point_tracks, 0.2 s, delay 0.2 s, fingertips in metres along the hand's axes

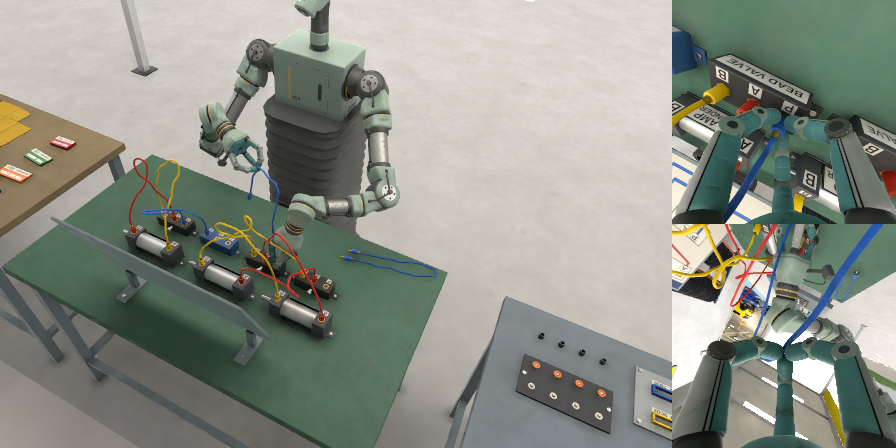R -241 -170 1441, 64 74 -19, 71 -48 52, 2, tips 0 -10 133, 8 6 132, -6 5 132. L -191 123 1520, -39 72 58, 83 1 56, 10, tips 0 9 142, 15 -4 146, -11 -9 146. Base. Camera 1234, 6 -70 -71
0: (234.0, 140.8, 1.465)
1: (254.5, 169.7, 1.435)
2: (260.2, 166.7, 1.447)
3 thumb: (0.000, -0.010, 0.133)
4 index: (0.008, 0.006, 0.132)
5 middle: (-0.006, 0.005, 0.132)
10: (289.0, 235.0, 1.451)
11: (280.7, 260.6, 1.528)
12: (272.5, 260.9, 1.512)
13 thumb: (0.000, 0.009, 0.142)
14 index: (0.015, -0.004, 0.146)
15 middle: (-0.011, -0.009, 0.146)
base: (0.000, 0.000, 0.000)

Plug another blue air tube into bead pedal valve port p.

0: (246.1, 164.7, 1.486)
1: (272.1, 190.4, 1.469)
2: (276.1, 187.1, 1.481)
3 thumb: (0.000, -0.005, 0.130)
4 index: (0.003, 0.002, 0.129)
5 middle: (-0.002, 0.001, 0.129)
10: (298.2, 224.2, 1.430)
11: (291.3, 250.4, 1.513)
12: (277.4, 250.6, 1.484)
13 thumb: (0.000, 0.024, 0.145)
14 index: (0.025, -0.013, 0.146)
15 middle: (-0.024, -0.015, 0.146)
